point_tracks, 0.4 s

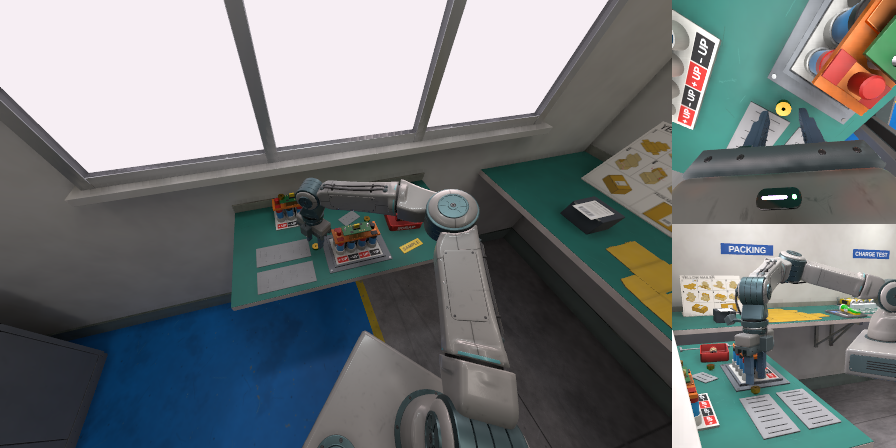R -74 61 794, -2 65 76, 78 48 -40, 42. Base. Head 32 50. Camera 694, 0 -65 -76
0: (312.1, 217.6, 0.703)
1: (307.7, 235.9, 0.807)
2: (320.7, 244.8, 0.782)
base: (0.000, 0.000, 0.000)
head: (0.562, 0.869)

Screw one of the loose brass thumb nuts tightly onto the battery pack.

0: (312.9, 221.6, 0.718)
1: (308.6, 239.0, 0.821)
2: (321.4, 247.9, 0.796)
